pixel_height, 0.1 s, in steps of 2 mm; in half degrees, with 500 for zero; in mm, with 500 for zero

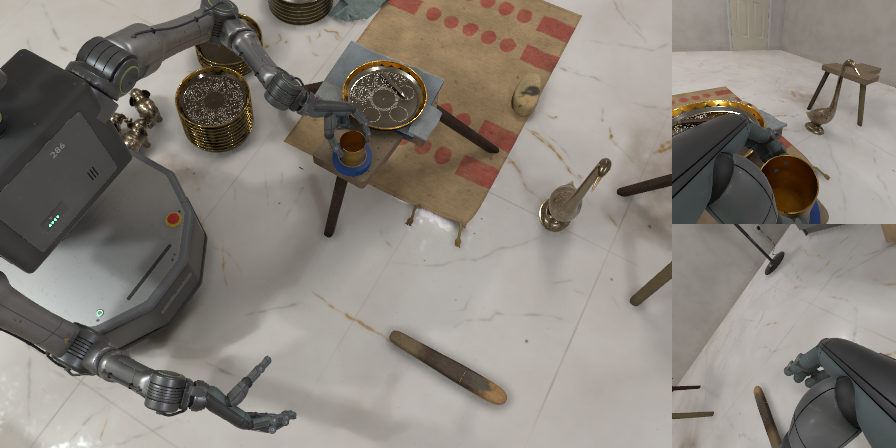R -136 1334 197, 81 26 52, 39 42 -82, 114, tips 18 -13 147, 25 124 148, 5 125 149, -15 125 145, -33 123 122. L 43 1335 852, 37 77 -53, -82 0 -58, 63, tips 18 -15 148, 28 -96 149, 7 -97 149, -12 -51 67, -26 -50 61. Camera 1732, 0 91 42, 100 0 0

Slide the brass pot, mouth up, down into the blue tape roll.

R276388199 L351145195500500500485t501480497i499509499m500510498r500500500l501501501
